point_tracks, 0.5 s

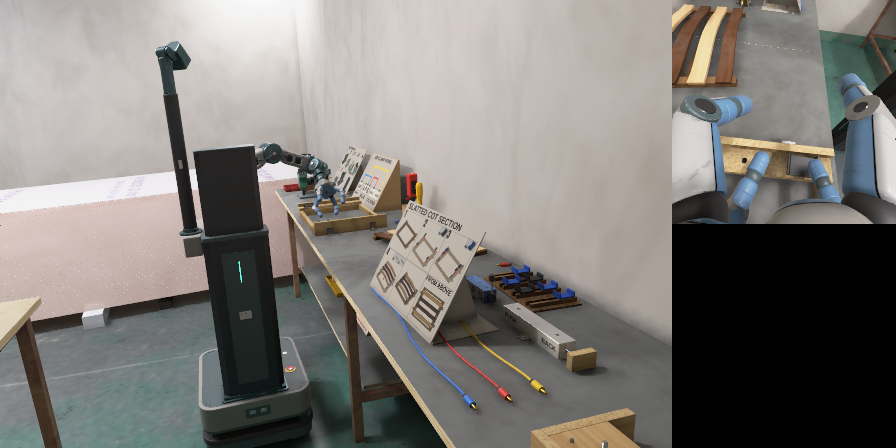R -22 -72 2179, 24 77 -59, -82 49 31, 101, tips 0 -62 157, 93 0 158, 0 58 157, -40 0 157. Base. Camera 597, -7 -97 -25
0: (324.0, 187.4, 2.249)
1: (341.2, 200.1, 2.160)
2: (319.3, 213.6, 2.197)
3: (0.000, -0.062, 0.157)
4: (0.093, 0.000, 0.158)
5: (0.000, 0.058, 0.157)
6: (-0.040, 0.000, 0.157)
base: (0.000, 0.000, 0.000)

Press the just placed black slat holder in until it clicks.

0: (327.1, 193.6, 2.256)
1: (343.7, 207.2, 2.167)
2: (322.0, 220.2, 2.208)
5: (0.000, 0.058, 0.158)
